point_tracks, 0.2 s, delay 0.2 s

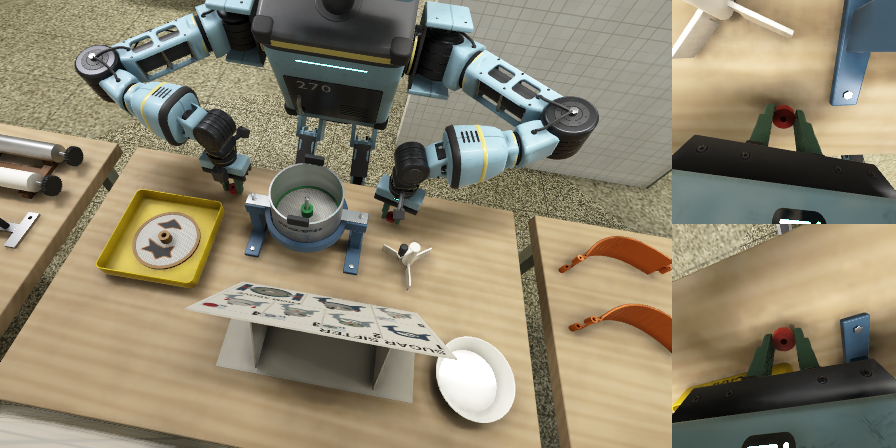R -278 -99 944, -6 51 86, 97 25 -8, 28. L 148 -20 926, -7 53 85, -90 -40 18, 28. Base. Camera 803, 6 -52 -85
0: (222.7, 156.5, 0.841)
1: (224.0, 184.3, 0.945)
2: (240.8, 188.6, 0.942)
10: (401.0, 187.7, 0.825)
11: (382.4, 211.9, 0.931)
12: (399.2, 219.0, 0.922)
base: (0.000, 0.000, 0.000)

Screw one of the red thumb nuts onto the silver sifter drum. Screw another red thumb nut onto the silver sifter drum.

0: (222.7, 139.1, 0.747)
1: (224.8, 174.5, 0.848)
2: (241.5, 174.1, 0.852)
10: (404.6, 164.6, 0.739)
11: (384.6, 196.6, 0.841)
12: (401.0, 199.2, 0.840)
